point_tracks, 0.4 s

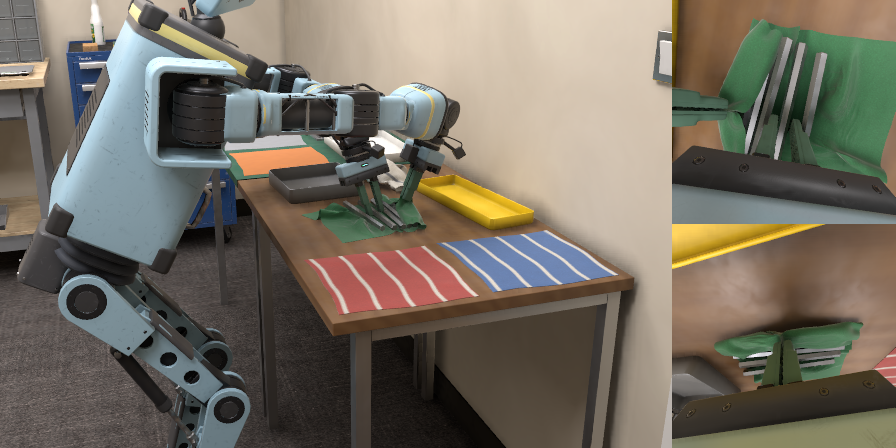R 167 -69 1830, -35 91 21, 41 35 -84, 2. L 90 -36 1819, 30 94 17, -91 33 -26, 18. Base. Camera 1381, -1 -94 -34
0: (424.9, 145.8, 1.805)
1: (403.7, 192.1, 1.839)
2: (408.2, 195.0, 1.821)
10: (358.4, 158.5, 1.800)
11: (366.1, 210.2, 1.814)
12: (380.7, 204.8, 1.824)
base: (0.000, 0.000, 0.000)

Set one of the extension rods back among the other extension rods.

0: (424.9, 145.8, 1.805)
1: (403.8, 192.2, 1.838)
2: (408.0, 194.9, 1.821)
10: (353.9, 148.2, 1.789)
11: (363.4, 199.6, 1.810)
12: (377.9, 193.6, 1.819)
